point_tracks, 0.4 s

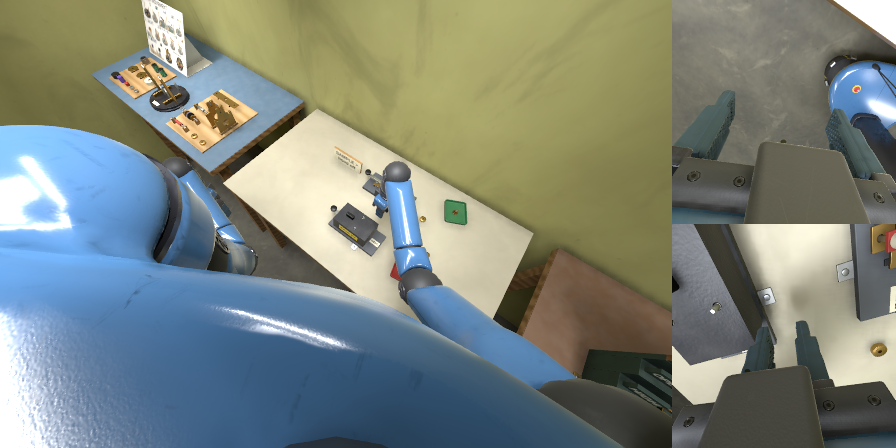R 176 -48 850, 0 43 90, 73 -62 29, 25. L -451 -56 839, 0 43 90, 93 34 -16, 94. Base. Camera 855, 0 -43 -90
0: (388.0, 193.0, 0.742)
1: (377.4, 214.0, 0.843)
2: (385.3, 206.8, 0.857)
10: (196.7, 190.0, 0.730)
11: (227.4, 213.1, 0.830)
12: (201.8, 203.1, 0.848)
base: (0.000, 0.000, 0.000)

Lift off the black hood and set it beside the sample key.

0: (358.9, 193.1, 0.727)
1: (351.9, 214.8, 0.828)
2: (359.5, 206.9, 0.842)
10: (196.6, 190.0, 0.731)
11: (227.4, 213.1, 0.830)
12: (201.8, 203.2, 0.848)
